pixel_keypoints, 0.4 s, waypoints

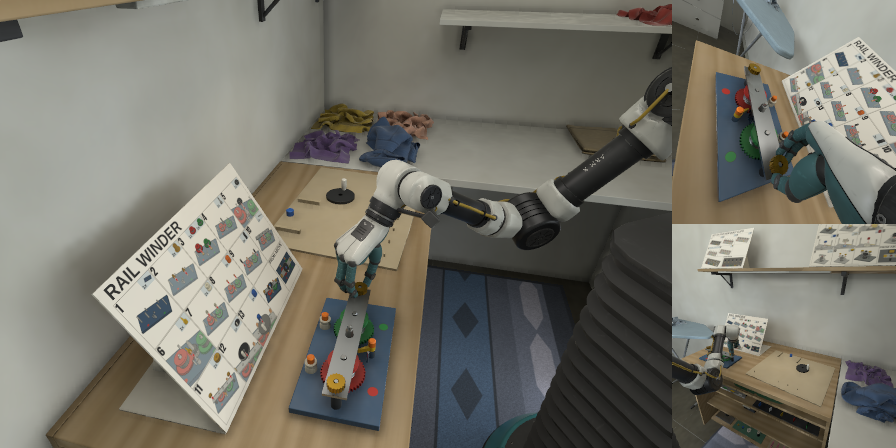R 47 123 849, 0 84 54, -80 32 -51, 21, tips 15 29 124, 24 67 126, 7 64 126, -10 40 59, -21 39 53. Base. Camera 642, 0 -84 -54

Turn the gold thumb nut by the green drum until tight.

R525517498529592484516589514t502516496i499491498m499491496r499502497l500501498 B500501501
